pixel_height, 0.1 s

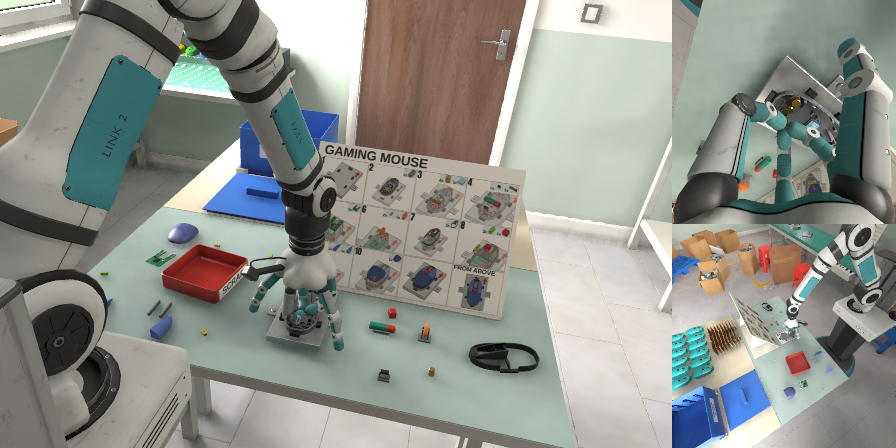R -18 619 733, 0 100 0, 49 0 87, 5, tips 0 -9 132, 89 -29 145, 6 9 132, -6 9 132, -89 -29 145. Base. Camera 659, 3 50 87, 100 -7 0

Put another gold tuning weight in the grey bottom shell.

R302316039500501500495t500512490i500500500m493491491r507491491l500500500 B500500500
